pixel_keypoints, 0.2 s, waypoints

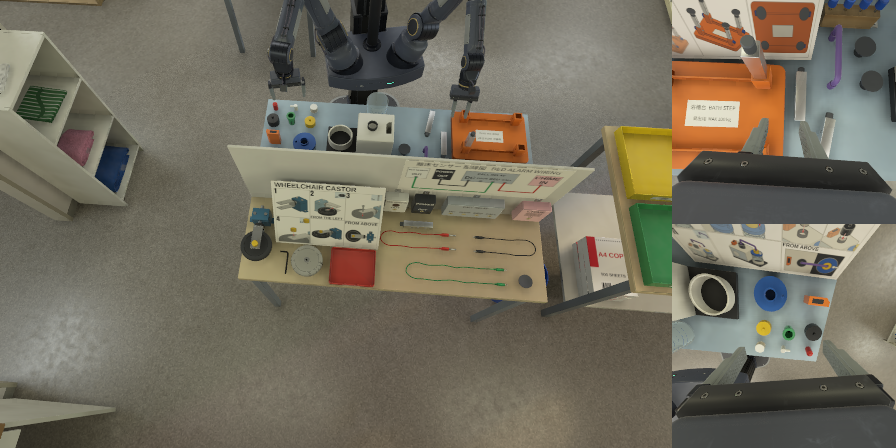R -190 -519 1611, 1 36 93, -99 12 -3, 110. L 526 -468 1713, -3 74 67, -99 -11 7, 44. Base. Camera 1570, -1 -36 -93

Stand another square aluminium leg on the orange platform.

R448275500468304500436309500 L624295496610331505625333504 B500500500
